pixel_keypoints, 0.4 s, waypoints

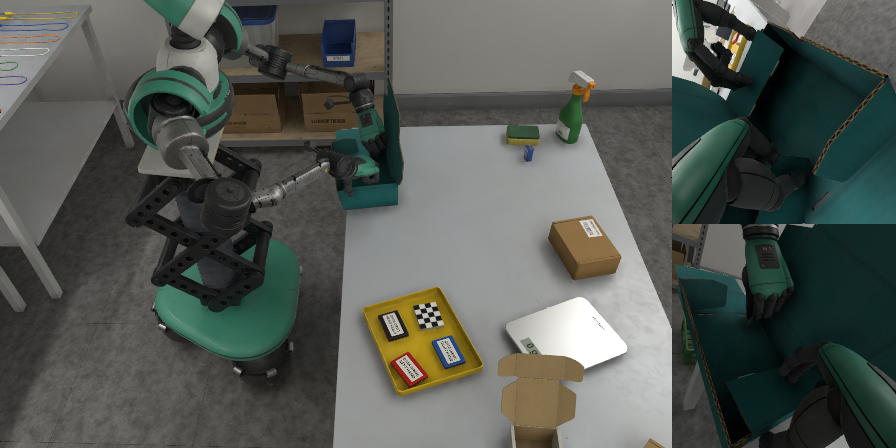R 67 -110 1679, 9 59 81, 68 -62 38, 65, tips 14 7 124, 23 87 125, 7 86 125, -10 40 66, -21 39 60. L 124 -212 1835, 40 65 64, 2 -71 71, 0, tips 26 -41 123, 17 -48 123, 6 -45 62, -10 -43 56, -22 -42 50. Base. Camera 1917, -6 -72 -70

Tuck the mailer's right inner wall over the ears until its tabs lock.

R527390504513452492534428503t503499501i500504500m498507501l501500500 L525354504539396503540402503t494464479i507531479m500500500r500501500l500500500 B500500500
